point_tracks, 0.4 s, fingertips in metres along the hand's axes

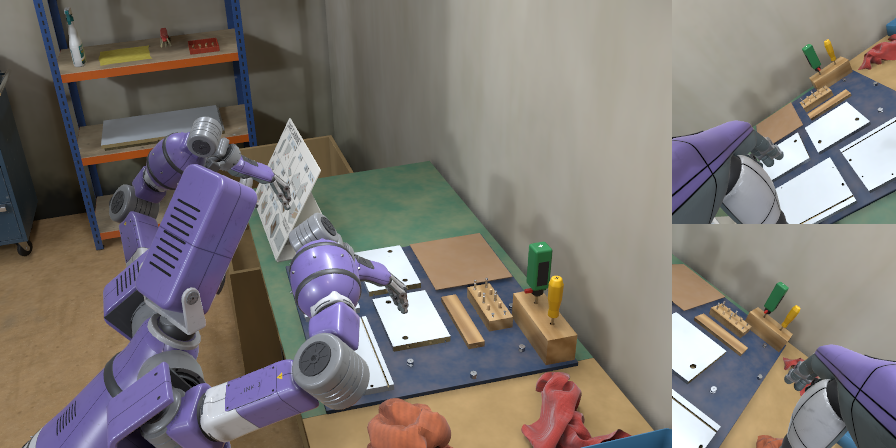R 69 166 1512, 7 87 49, 96 -19 21, 96, tips 15 -12 123, 21 106 124, 4 106 125, -13 107 122. L -173 -35 1794, 6 87 49, -96 19 -21, 96, tips 15 12 123, 21 -106 124, 4 -106 125, -13 -107 122. Base. Camera 1999, -6 -87 -49
0: (367.0, 255.7, 1.453)
1: (341.6, 313.5, 1.500)
2: (397.4, 301.0, 1.524)
3 thumb: (0.015, -0.012, 0.123)
4 index: (0.021, 0.106, 0.124)
5 middle: (0.004, 0.106, 0.125)
6 ring: (-0.013, 0.107, 0.122)
10: (255.3, 161.4, 1.736)
11: (236.7, 212.4, 1.782)
12: (285.2, 203.3, 1.806)
13 thumb: (0.015, 0.012, 0.123)
14 index: (0.021, -0.106, 0.124)
15 middle: (0.004, -0.106, 0.125)
16 ring: (-0.013, -0.107, 0.122)
base: (0.000, 0.000, 0.000)

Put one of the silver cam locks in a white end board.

0: (366.8, 255.6, 1.453)
1: (341.4, 313.4, 1.500)
2: (397.2, 301.0, 1.524)
10: (255.1, 161.3, 1.735)
11: (236.5, 212.4, 1.782)
12: (285.0, 203.3, 1.806)
base: (0.088, 0.037, -0.059)
